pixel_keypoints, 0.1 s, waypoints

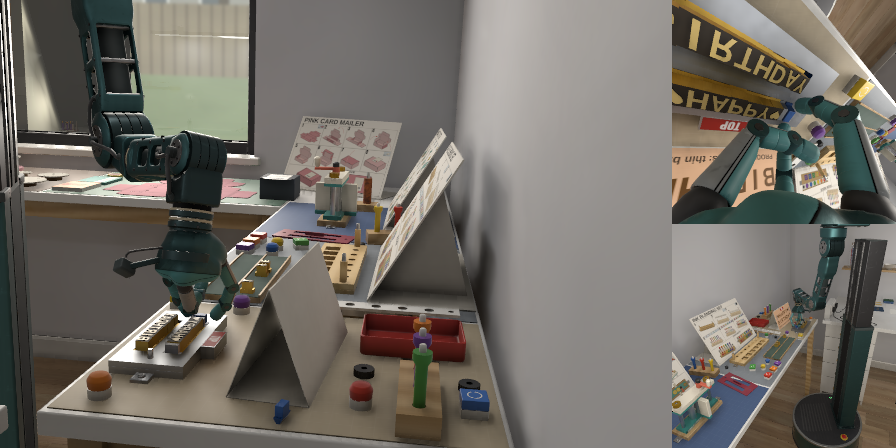R -205 137 987, -3 81 59, 12 -58 81, 35, tips 0 30 107, 21 12 152, -21 12 153. Base. Camera 372, 4 -98 -20

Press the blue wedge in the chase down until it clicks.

R361527491365640494373605490t500500499i500500500m500500500 B500500500
